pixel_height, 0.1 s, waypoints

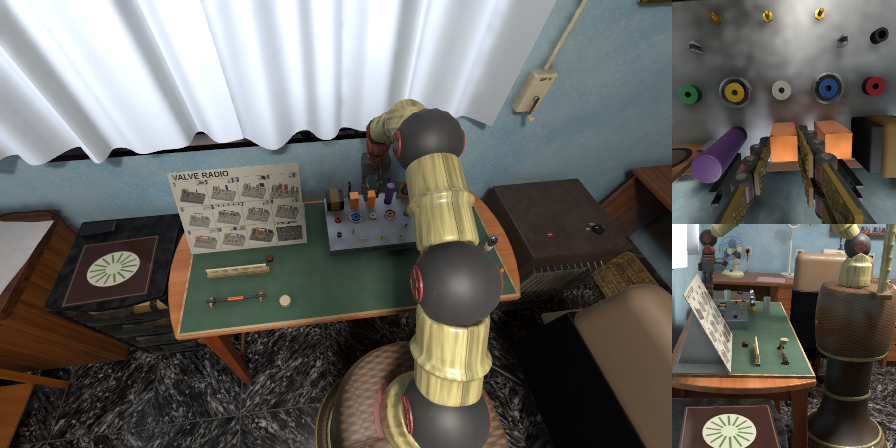R 132 835 727, 0 100 -1, -99 0 -12, 31. Base. Camera 959, 0 82 57, 100 0 0

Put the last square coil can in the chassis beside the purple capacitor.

R370193123501500500510 B501500500
